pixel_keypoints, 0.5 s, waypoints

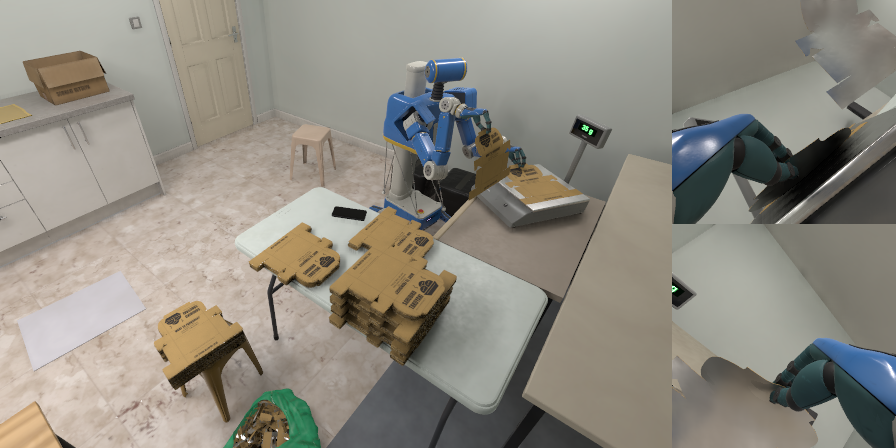R 684 -421 1644, 47 88 1, 45 -23 -86, 0, tips 15 37 125, 22 48 125, 3 49 126. L 979 -311 1938, 22 94 -28, -15 31 94, 0, tips 15 -38 125, 22 -50 126, 4 -49 126. Base. Camera 1832, 0 -78 -63

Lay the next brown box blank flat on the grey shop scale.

R637324501648361500651358500t501514495i499493497m501495498 L674383501681414501683411501t501485495i499509497m501504498 B501500500
